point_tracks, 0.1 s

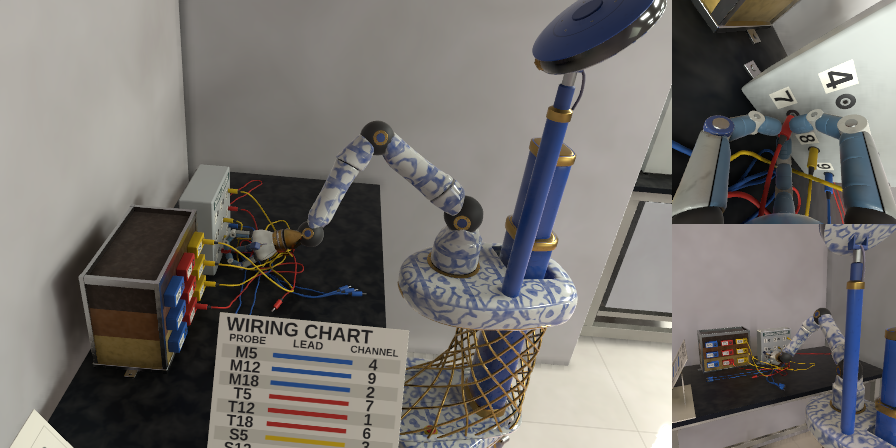R -313 82 1692, -96 21 16, -11 -86 50, 13, tips 0 -12 132, 14 8 133, -13 8 133. Base. Camera 990, 7 -86 -50
0: (265.2, 242.8, 1.673)
1: (225.6, 256.6, 1.684)
2: (225.4, 246.5, 1.700)
3: (0.000, -0.012, 0.132)
4: (0.014, 0.008, 0.133)
5: (-0.013, 0.008, 0.133)
base: (0.000, 0.000, 0.000)

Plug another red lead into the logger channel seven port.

0: (265.0, 242.9, 1.674)
1: (225.4, 254.8, 1.687)
2: (225.3, 248.6, 1.697)
3: (0.000, -0.008, 0.131)
4: (0.010, 0.005, 0.130)
5: (-0.010, 0.005, 0.131)
